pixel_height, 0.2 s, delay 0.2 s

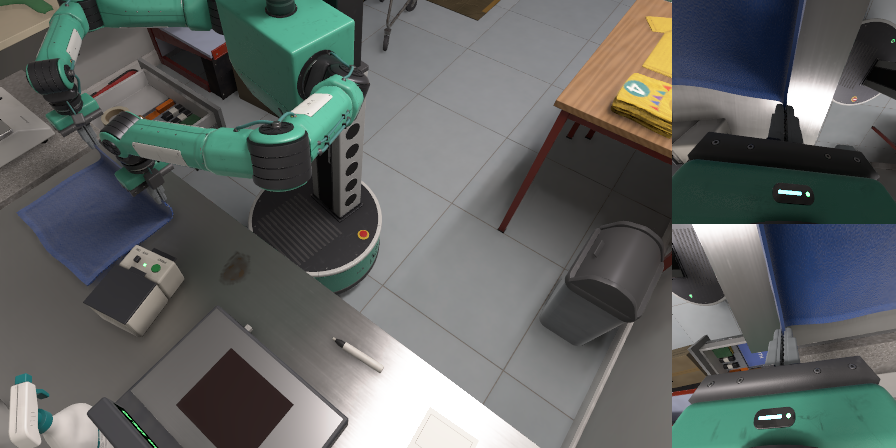R -650 842 839, 0 100 0, -66 0 -75, 3. L -433 843 656, -1 100 1, 66 0 75, 2. Base. Camera 1229, -1 83 56, 100 1 0

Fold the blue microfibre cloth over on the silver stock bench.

R055147431500500500497 L122207430500500500498 B500500500
